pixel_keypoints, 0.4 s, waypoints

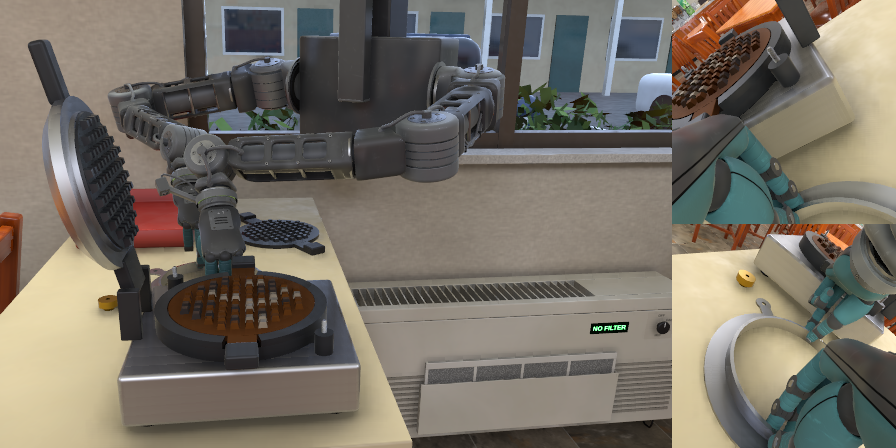R -240 66 1102, -1 96 29, 32 28 -90, 0, tips 15 40 124, 24 52 125, 6 52 125, -11 43 56. L -187 114 948, -1 96 29, -33 -28 90, 0, tips 14 -39 124, 23 -49 125, 5 -50 125, -10 -43 56. Base. Camera 1261, 2 -96 -29

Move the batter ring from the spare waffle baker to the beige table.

R366461501367552503370559499t499500500i500499500m500499500r500500500 L378501500380607500382614500t501500500i500501500m500501500r500500500 B500500500
